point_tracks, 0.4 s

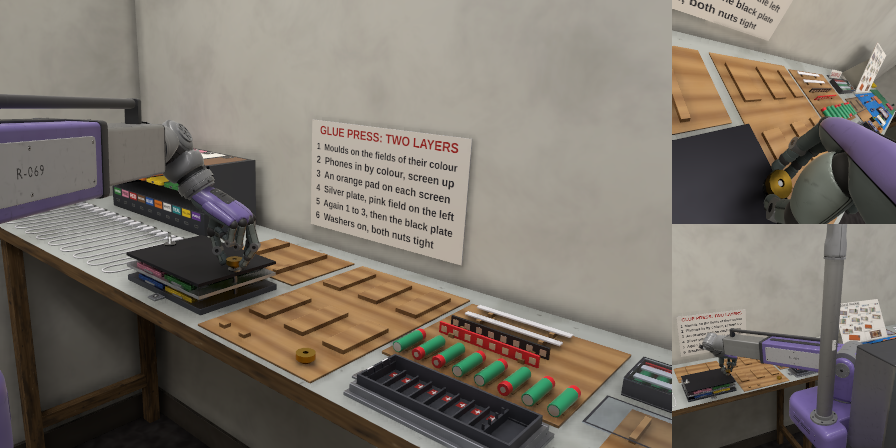R -182 62 1110, -2 96 26, 98 8 -20, 23, tips 14 27 122, 24 65 123, 7 66 123, -8 29 64, -18 31 56. Base. Camera 1237, 2 -96 -27
0: (232.5, 191.9, 1.078)
1: (222.5, 256.2, 1.114)
2: (245.2, 258.4, 1.105)
3: (0.014, 0.027, 0.122)
4: (0.024, 0.065, 0.123)
5: (0.007, 0.066, 0.123)
6: (-0.008, 0.029, 0.064)
7: (-0.018, 0.031, 0.056)
base: (0.000, 0.000, 0.000)

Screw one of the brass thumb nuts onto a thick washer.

0: (232.5, 191.9, 1.079)
1: (220.3, 256.0, 1.115)
2: (247.7, 258.7, 1.104)
3: (0.014, 0.022, 0.122)
4: (0.024, 0.070, 0.123)
5: (0.007, 0.071, 0.123)
7: (-0.017, 0.031, 0.056)
